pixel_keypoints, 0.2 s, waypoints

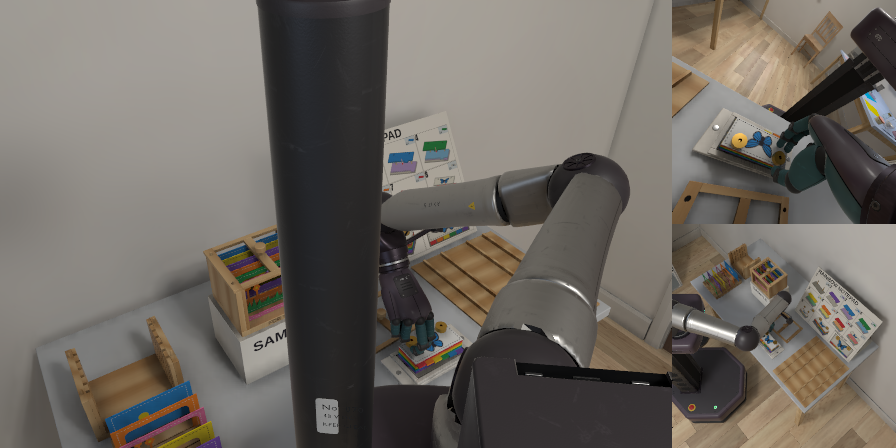R 138 206 1019, 1 82 57, 41 52 -75, 28, tips 15 25 124, 24 68 125, 6 68 125, -10 41 62, -22 40 56. Base. Camera 811, -1 -82 -57

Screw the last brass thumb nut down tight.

R580589496561657489589672504t499500500i500500500m500499500r499500503l500501501 B500500500
